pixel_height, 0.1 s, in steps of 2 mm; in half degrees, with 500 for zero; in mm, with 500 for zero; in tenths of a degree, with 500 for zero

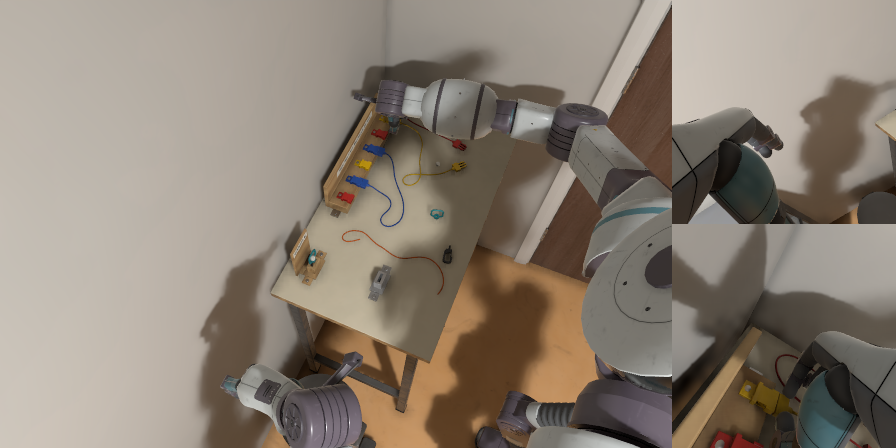R 124 1317 1097, 0 100 -2, 47 2 88, 9, tips 24 36 133, 27 77 136, 9 55 80. L -153 999 221, 0 100 0, 90 0 -44, 119, tips 21 14 152, 30 -130 154, 6 -130 154. Base. Camera 2130, -4 87 50, 100 5 0

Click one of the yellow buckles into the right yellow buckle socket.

R395121406500500500491t506532483i507469479m500500499 L276400565500500500500
